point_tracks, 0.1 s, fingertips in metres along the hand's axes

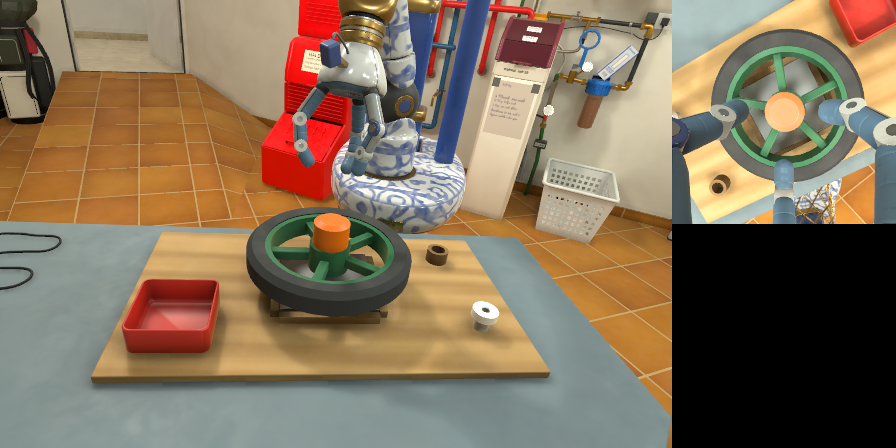R 3 -84 582, -18 98 13, -63 -21 75, 62, tips 0 -39 147, 34 20 147, -34 20 147. Camera 1277, 9 -87 -49
0: (354.0, 69.2, 0.567)
1: (357.8, 164.0, 0.551)
2: (318.8, 157.5, 0.612)
3 thumb: (0.000, -0.039, 0.147)
4 index: (0.034, 0.020, 0.147)
5 middle: (-0.034, 0.020, 0.147)

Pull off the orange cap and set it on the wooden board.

0: (345.0, 95.7, 0.542)
1: (352.5, 196.6, 0.562)
2: (316.4, 176.7, 0.619)
4 index: (0.034, 0.019, 0.147)
5 middle: (-0.034, 0.019, 0.147)
